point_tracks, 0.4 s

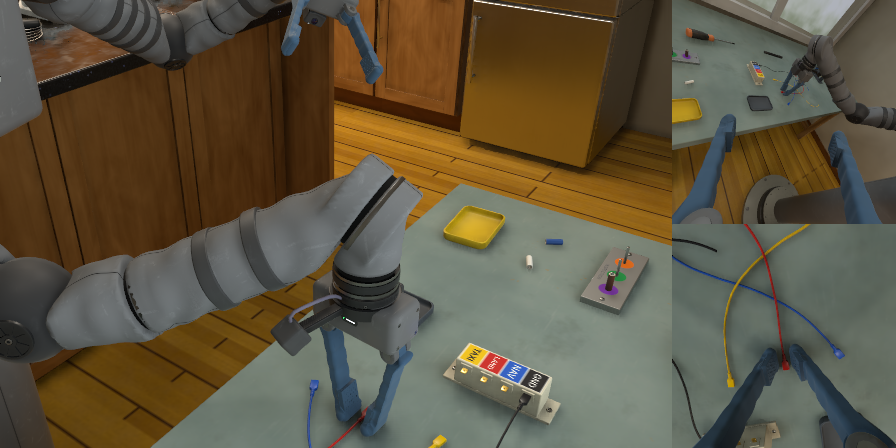R 27 201 743, -1 86 51, -78 -33 54, 16. L -4 -238 998, 11 84 -53, -86 -19 -47, 124. Camera 571, 0 -86 -52
0: (363.3, 322.9, 0.682)
1: (373.7, 419.0, 0.733)
2: (346.7, 402.9, 0.753)
10: (324.4, 1.3, 1.062)
11: (287.8, 41.8, 0.964)
12: (374.4, 71.9, 1.032)

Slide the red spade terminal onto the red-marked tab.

0: (363.6, 325.7, 0.684)
1: (370.3, 419.0, 0.739)
2: (350.6, 407.2, 0.753)
10: (324.8, 1.5, 1.062)
11: (288.2, 41.9, 0.964)
12: (374.7, 72.1, 1.032)
